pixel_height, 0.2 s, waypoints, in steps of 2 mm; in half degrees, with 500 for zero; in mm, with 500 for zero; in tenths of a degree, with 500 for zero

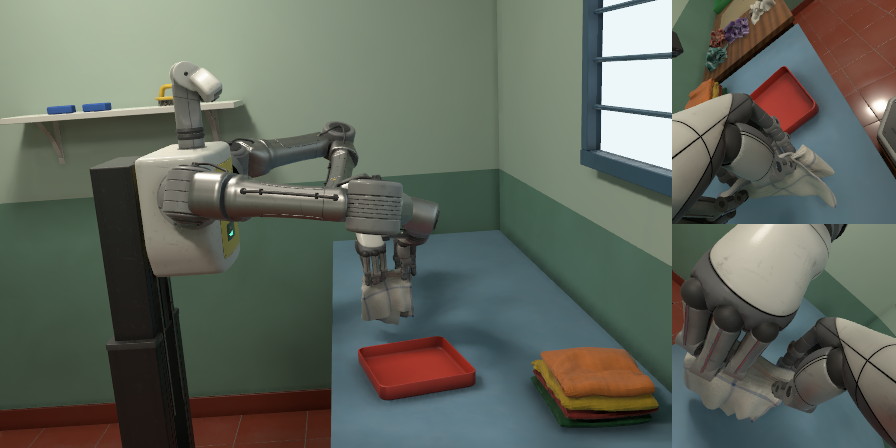R 140 515 1641, -3 98 18, -12 -18 98, 0, tips 18 45 133, 25 61 135, 7 62 135, -12 57 131. L 51 516 1628, 3 99 15, -20 -14 97, 1, tips 18 -45 133, 24 -62 134, 6 -63 134, -11 -60 132. Base. Camera 1482, -2 22 98, 100 7 0

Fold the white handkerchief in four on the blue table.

R402271483505501501499t500506498i499496498m500497499r500500500 L368275483505501500499t500494498i500503499m500501500r500500500 B500500500
